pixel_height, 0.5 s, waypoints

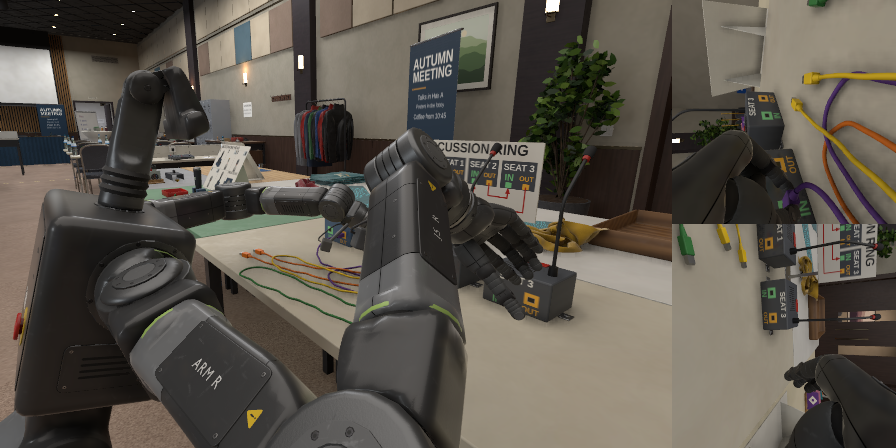R 229 200 451, 60 74 -29, 44 0 90, 96, tips 15 -12 123, 21 106 124, 4 106 125, -13 107 122, -28 104 102. L 171 313 879, 56 72 42, -65 7 76, 4, tips 13 -31 124, 16 -55 126, 7 -45 62, -10 -43 56, -22 -42 51. Base. Camera 365, 0 24 97, 100 0 0

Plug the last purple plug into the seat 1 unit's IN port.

R515289166t500500500 L413263043500501499496t503488497i502510496m500501501r500500500l501500500 B500500500
